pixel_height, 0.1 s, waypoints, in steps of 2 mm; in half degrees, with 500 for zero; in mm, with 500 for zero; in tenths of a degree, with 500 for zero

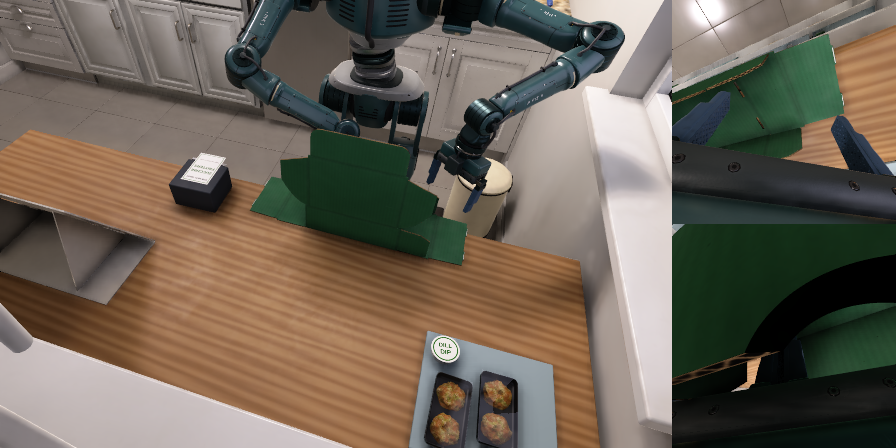R -21 791 756, -33 81 -49, 83 -1 -56, 3. L 297 697 723, -13 99 -8, 61 2 -79, 110. Base. Camera 1621, 2 75 66, 100 -3 0

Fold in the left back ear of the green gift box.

R318208412498500500502 L463219445504454511500 B500500500
